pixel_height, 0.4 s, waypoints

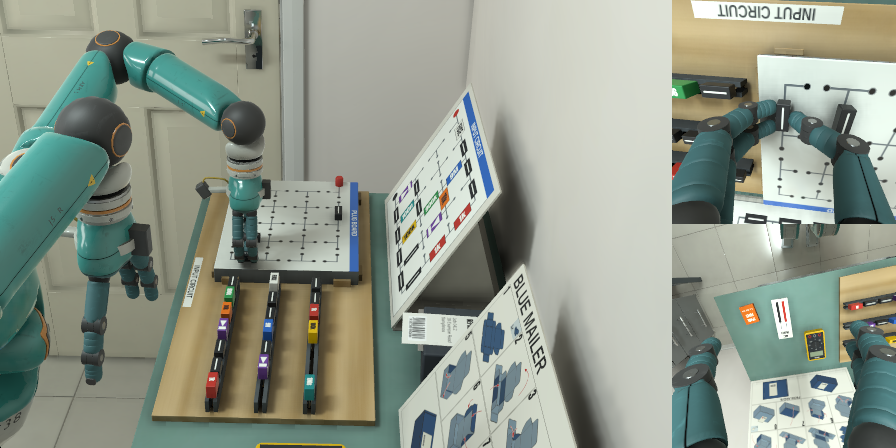R -229 626 809, 0 100 0, 16 0 99, 126, tips 0 -75 146, 12 74 147, -12 74 147. L -139 870 1342, 1 100 -8, 2 8 100, 11, tips 0 13 144, 12 -15 146, -12 -15 146. Base. Camera 931, 1 52 85, 100 -2 0

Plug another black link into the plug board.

R118325304 L246238090500508500527t500516501i500486500m500486500 B500500500
